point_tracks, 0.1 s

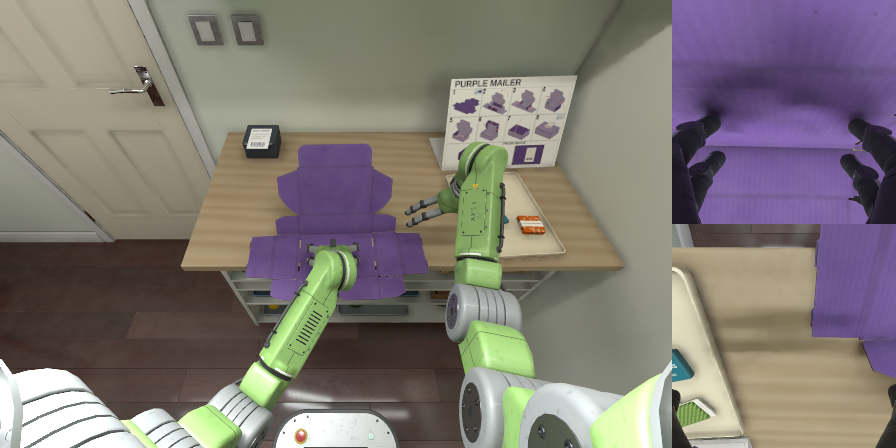R 300 -13 838, -1 44 90, -100 2 -2, 126, tips 18 -96 131, 18 98 132, -18 97 132, -18 -98 131. L -8 80 851, -2 -6 100, -100 2 -2, 111, tips 19 64 146, 18 -63 147, -18 -63 147, -18 62 147. Base. Head 0 53. Camera 757, 0 -60 -80
0: (457.8, 196.1, 0.731)
1: (467.6, 218.0, 0.839)
2: (415.9, 219.0, 0.837)
3: (0.018, -0.096, 0.131)
4: (0.018, 0.098, 0.132)
5: (-0.018, 0.097, 0.132)
6: (-0.018, -0.098, 0.131)
10: (332.5, 258.6, 0.731)
11: (309.1, 251.8, 0.850)
12: (355.0, 250.6, 0.852)
13: (0.019, 0.064, 0.146)
14: (0.018, -0.063, 0.147)
15: (-0.018, -0.063, 0.147)
16: (-0.018, 0.062, 0.147)
base: (0.000, 0.000, 0.000)
head: (0.001, 0.923)

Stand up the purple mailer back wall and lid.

0: (459.6, 215.9, 0.698)
1: (469.1, 233.9, 0.809)
2: (415.4, 235.0, 0.807)
3: (0.018, -0.096, 0.132)
4: (0.018, 0.097, 0.132)
5: (-0.018, 0.096, 0.132)
6: (-0.018, -0.097, 0.131)
10: (331.1, 245.8, 0.723)
11: (311.0, 247.7, 0.841)
12: (350.6, 246.8, 0.843)
13: (0.018, 0.055, 0.147)
14: (0.018, -0.051, 0.147)
15: (-0.018, -0.052, 0.147)
16: (-0.018, 0.050, 0.147)
